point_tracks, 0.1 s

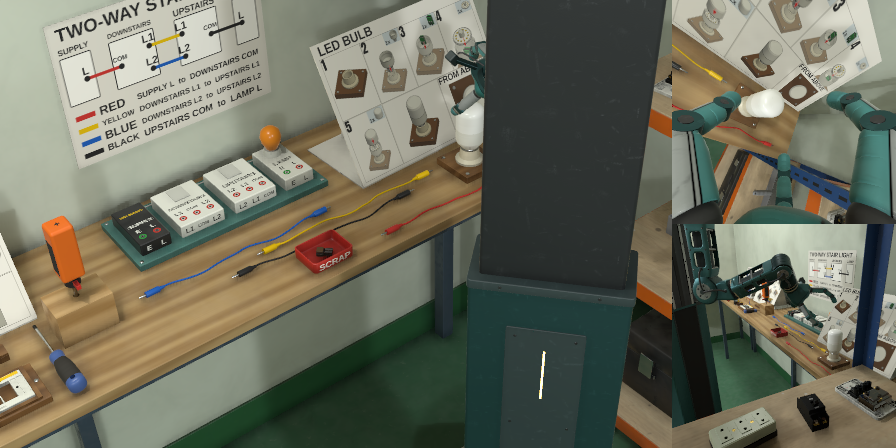R 276 -258 1993, -14 7 99, 74 -65 15, 110, tips 0 -64 152, 55 32 153, -55 32 153. Base. Camera 1240, -6 -79 -61
0: (498.4, 74.5, 1.874)
1: (455.2, 109.3, 1.983)
2: (504.7, 65.9, 2.002)
3: (0.000, -0.064, 0.152)
4: (0.055, 0.032, 0.153)
5: (-0.055, 0.032, 0.153)
base: (0.000, 0.000, 0.000)

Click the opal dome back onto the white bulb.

0: (501.2, 75.1, 1.861)
1: (453.6, 109.6, 1.971)
2: (509.8, 60.5, 1.988)
3: (0.000, -0.074, 0.152)
4: (0.064, 0.037, 0.153)
5: (-0.064, 0.037, 0.153)
